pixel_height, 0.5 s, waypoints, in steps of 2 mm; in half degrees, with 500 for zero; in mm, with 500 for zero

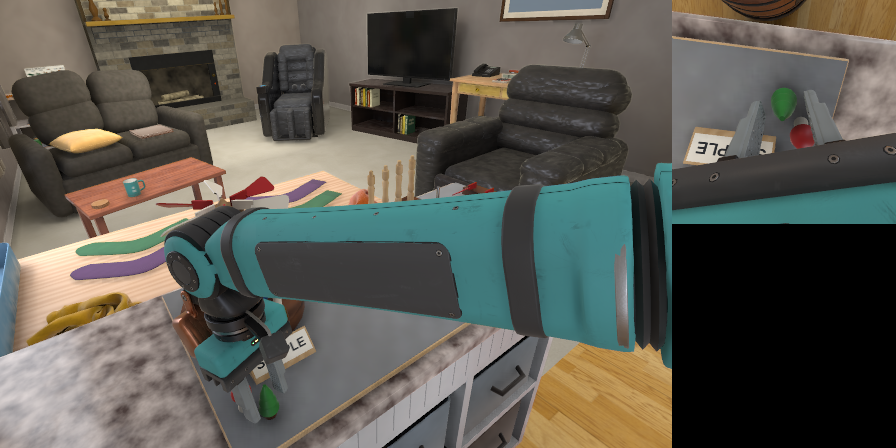R -118 443 335, 13 99 -9, -58 0 -81, 42. Camera 1350, -3 48 88, 100 5 0

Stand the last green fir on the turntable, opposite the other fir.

R264394456500500500474
